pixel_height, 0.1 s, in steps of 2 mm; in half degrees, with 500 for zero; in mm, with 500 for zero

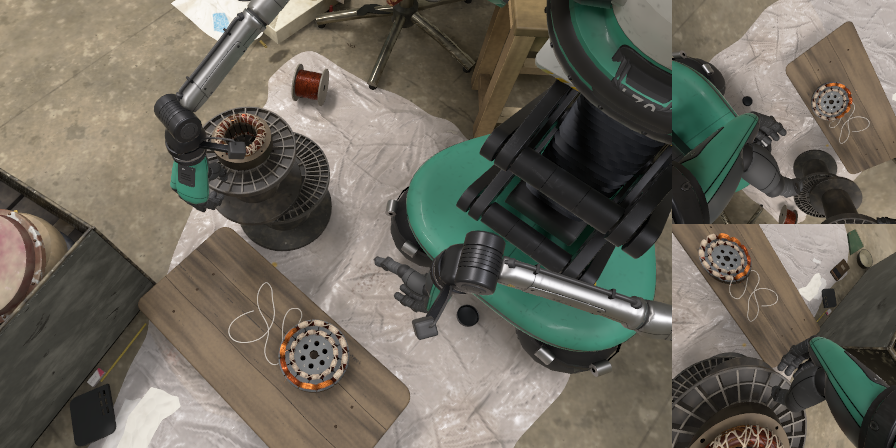R -246 839 484, 18 87 46, -33 50 -80, 24, tips 15 27 124, 21 66 125, 4 66 125, -13 67 122, -28 69 109. L 81 761 262, -65 58 49, -46 -82 35, 72, tips 15 -3 124, 21 -90 126, 3 -90 126, -13 -91 122, -28 -92 108. Camera 1181, -1 90 43, 100 2 0

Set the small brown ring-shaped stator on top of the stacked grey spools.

R221184170500500500501t500500500i500500500m500500500l500500500 L392278210500500500501t500500500i500500500m500500500r500500500l500500500
